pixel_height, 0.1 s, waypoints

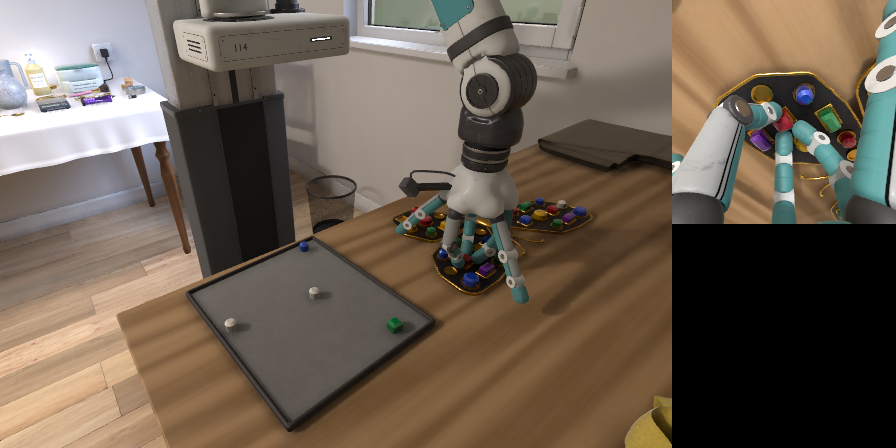R 194 362 503, 0 100 0, 80 0 60, 17, tips 0 -17 147, 106 -34 135, 10 13 147, -10 13 147, -110 -36 132. Camera 385, -1 52 86, 100 2 0

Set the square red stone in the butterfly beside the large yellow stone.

R465254023500501500501t500500500i502500499m501500500r499500500l499500499
